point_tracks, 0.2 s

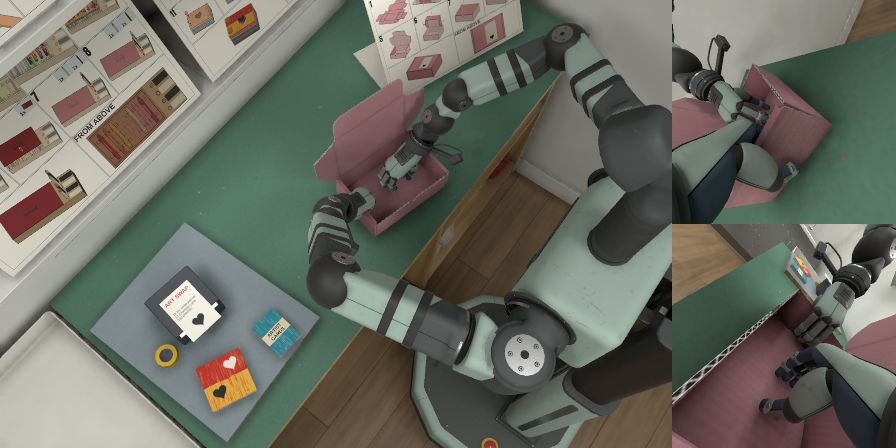R 154 -100 1460, 4 39 92, -84 51 -18, 33, tips 12 14 105, 17 58 105, 4 62 105, -10 62 102. L 54 -26 1429, -8 25 96, -76 61 -22, 4, tips 12 -30 103, 18 -47 104, 4 -48 104, -10 -49 101. Base. Camera 2119, -4 -40 -92
0: (402.1, 156.7, 1.350)
1: (408.2, 175.6, 1.465)
2: (389.9, 186.6, 1.455)
3: (0.012, 0.014, 0.105)
4: (0.017, 0.058, 0.105)
5: (0.004, 0.062, 0.105)
6: (-0.010, 0.062, 0.102)
10: (364.6, 197.0, 1.313)
11: (354.0, 215.0, 1.426)
12: (361.8, 208.8, 1.431)
13: (0.012, -0.030, 0.103)
14: (0.018, -0.047, 0.104)
15: (0.004, -0.048, 0.104)
16: (-0.010, -0.049, 0.101)
base: (0.000, 0.000, 0.000)

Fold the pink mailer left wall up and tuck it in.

0: (403.2, 160.4, 1.363)
1: (413.3, 176.7, 1.479)
2: (389.0, 191.8, 1.467)
3: (0.012, 0.005, 0.105)
4: (0.019, 0.072, 0.107)
5: (0.004, 0.068, 0.106)
10: (364.3, 195.2, 1.313)
11: (354.2, 212.2, 1.427)
12: (360.6, 207.1, 1.432)
13: (0.010, -0.039, 0.100)
14: (0.017, -0.045, 0.103)
15: (0.004, -0.047, 0.103)
16: (-0.010, -0.049, 0.102)
